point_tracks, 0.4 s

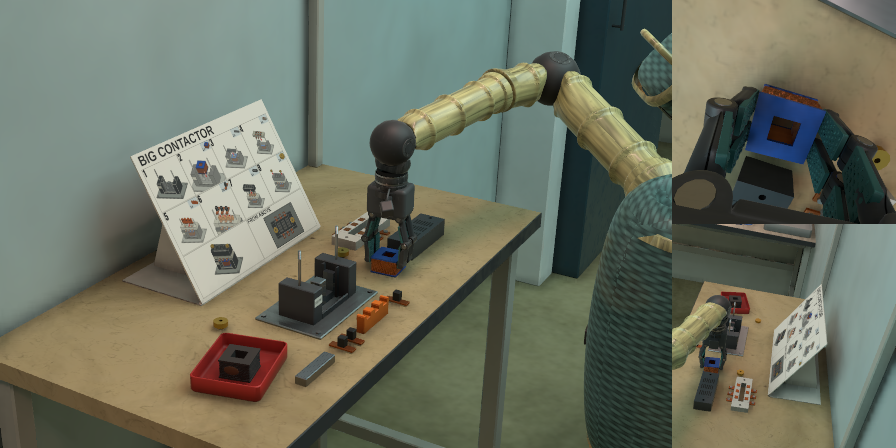R 104 58 2115, -1 91 40, -90 -18 39, 57. Camera 937, 1 -92 -40
0: (389.7, 196.0, 2.067)
1: (405.8, 256.0, 2.101)
2: (369.8, 248.4, 2.130)

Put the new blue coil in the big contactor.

0: (389.3, 194.5, 2.065)
1: (401.6, 253.7, 2.102)
2: (373.2, 247.8, 2.125)
